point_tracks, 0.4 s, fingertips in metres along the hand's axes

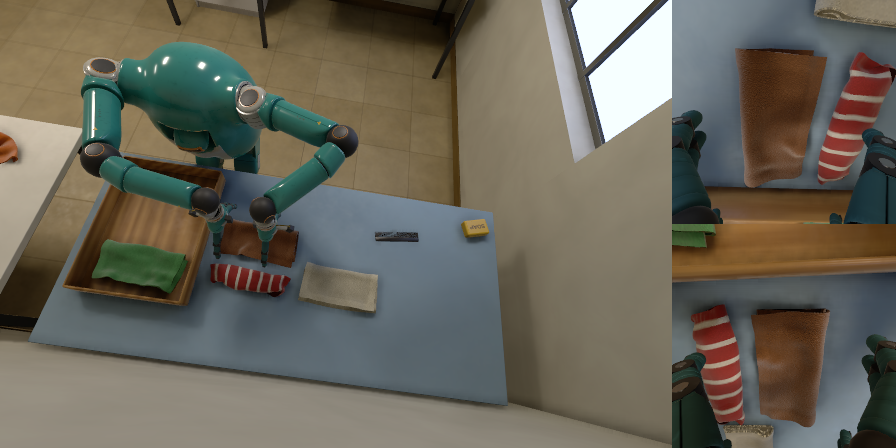R -377 22 1048, -10 36 93, 12 -92 37, 126, tips 0 -92 135, 12 90 136, -12 91 136. L -225 51 1054, -11 38 92, -13 91 -39, 126, tips 0 92 135, 12 -90 136, -12 -90 136. Base. Camera 1117, 10 -37 -92
0: (215.5, 216.1, 0.936)
1: (219.0, 250.0, 1.020)
2: (229.8, 210.2, 1.075)
3 thumb: (0.000, -0.092, 0.135)
4 index: (0.012, 0.090, 0.136)
5 middle: (-0.012, 0.091, 0.136)
10: (266.0, 224.8, 0.944)
11: (264.8, 258.2, 1.025)
12: (273.8, 218.6, 1.083)
13 thumb: (0.000, 0.092, 0.135)
14 index: (0.012, -0.090, 0.136)
15 middle: (-0.012, -0.090, 0.136)
base: (0.000, 0.000, 0.000)

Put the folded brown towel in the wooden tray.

0: (226.4, 216.7, 0.953)
1: (229.1, 250.2, 1.036)
2: (239.2, 211.0, 1.091)
3 thumb: (0.000, -0.091, 0.135)
5 middle: (-0.012, 0.090, 0.136)
10: (275.9, 225.5, 0.959)
11: (273.9, 258.4, 1.040)
12: (282.3, 219.3, 1.097)
13 thumb: (0.000, 0.091, 0.134)
14 index: (0.012, -0.091, 0.135)
15 middle: (-0.012, -0.091, 0.136)
